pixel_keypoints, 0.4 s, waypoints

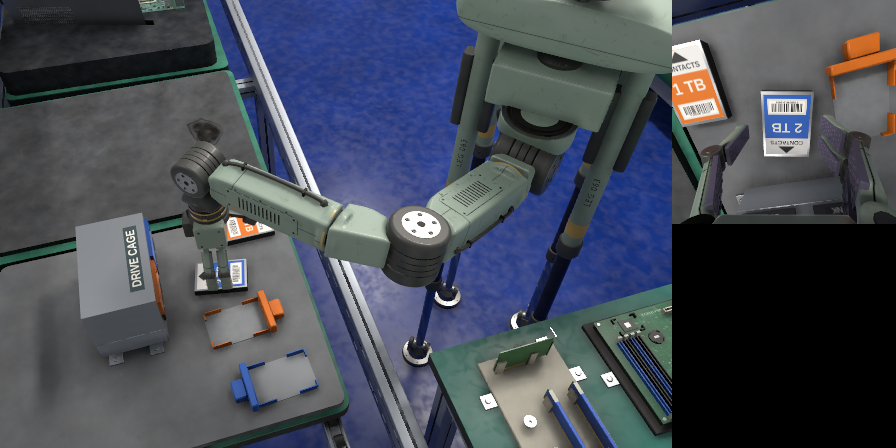R -219 74 1191, -1 65 76, 11 75 -65, 86. Base. Camera 1783, 1 -67 -74

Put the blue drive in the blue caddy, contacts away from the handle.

R375495502384526502384591501 B499500500
